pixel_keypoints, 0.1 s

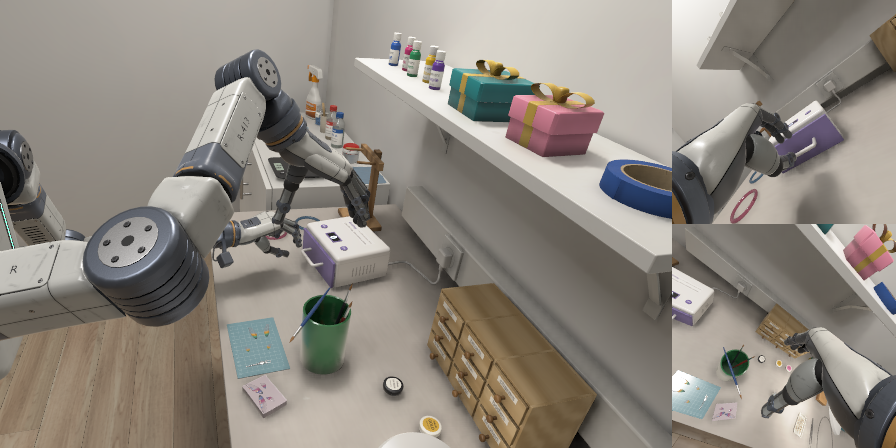R -27 -14 689, -10 86 49, 96 -6 29, 96, tips 15 -12 123, 21 106 124, 4 106 125, -13 107 122, -28 104 102. L -108 54 1103, 55 50 66, -70 72 4, 22, tips 15 -28 124, 24 -65 125, 6 -65 125, -10 -40 66, -21 -39 60. Camera 689, 10 -87 -49

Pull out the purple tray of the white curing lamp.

R488369500 L421495504450542503460526504t500500500i500500500m500500500r500500501l500500500
